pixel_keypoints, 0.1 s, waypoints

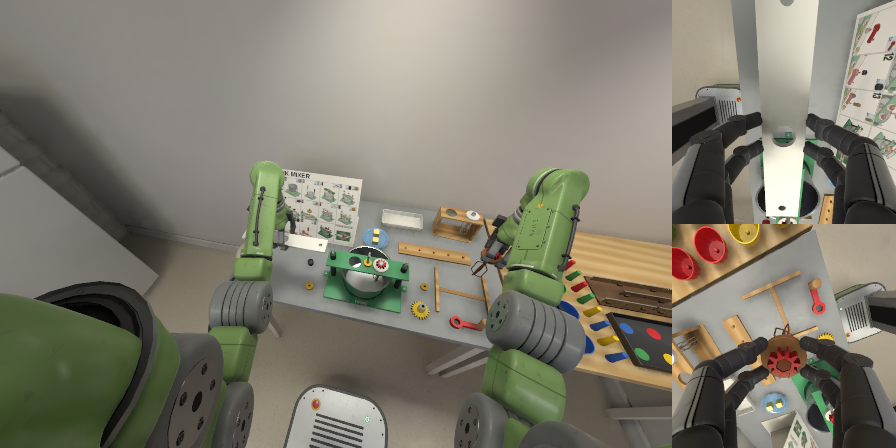R 462 90 659, 0 66 75, -58 61 -54, 34, tips 19 -25 146, 18 25 146, -18 26 146, -18 -26 146. L -175 48 755, 0 66 75, 21 -73 65, 44, tips 18 29 146, 18 -30 146, -18 -30 146, -18 30 146. Base. Camera 826, 0 -66 -75

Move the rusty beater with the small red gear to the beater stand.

R679505496656537491653550503t500514495i501479493m501478492r501523492 L439484498449512492444529506t501478492i501531488m501531488r501470489 B515478520
